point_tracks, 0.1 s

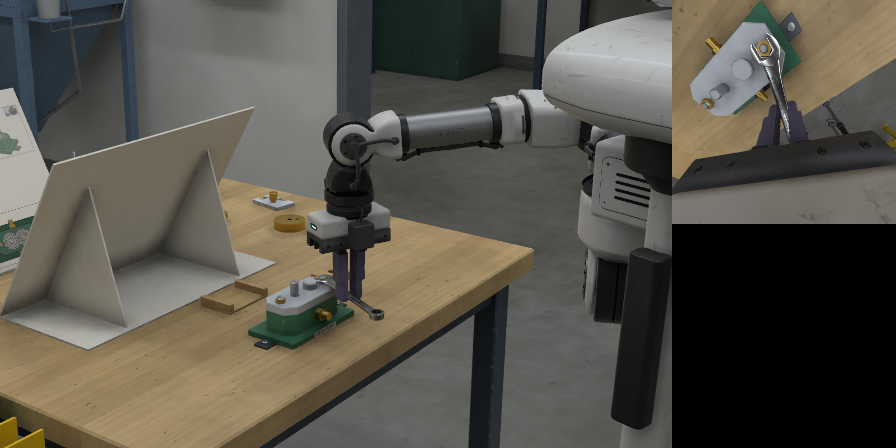R 18 96 1608, 0 95 33, 88 -16 46, 12. Base. Camera 683, 0 -94 -33
0: (348.1, 210.3, 1.569)
1: (337.9, 291.8, 1.601)
2: (357.5, 287.6, 1.615)
base: (0.000, 0.000, 0.000)

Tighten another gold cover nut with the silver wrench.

0: (348.1, 210.4, 1.569)
1: (341.5, 291.0, 1.603)
2: (353.6, 288.5, 1.612)
